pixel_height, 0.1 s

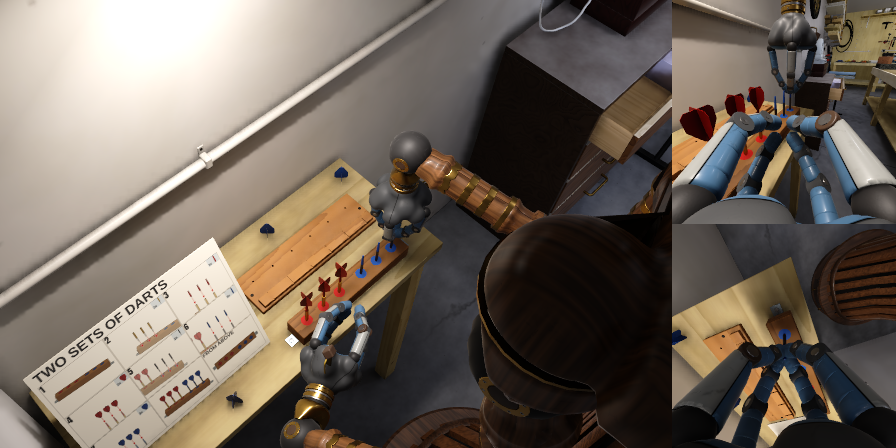R 174 1312 835, -1 100 1, -40 1 -92, 0, tips 0 -8 178, 10 0 179, 0 10 179, -9 0 179. L 77 1322 630, 35 2 94, 67 -71 -23, 18, tips 0 19 179, 18 0 178, 0 -19 179, -19 0 179. Base. Camera 1431, 3 84 54, 100 -3 0

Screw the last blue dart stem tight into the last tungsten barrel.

R393230115499548499501t501510495i485500491m500485491r515501491 L351312109500500500501i500499500m500500500r500500500 B500500500
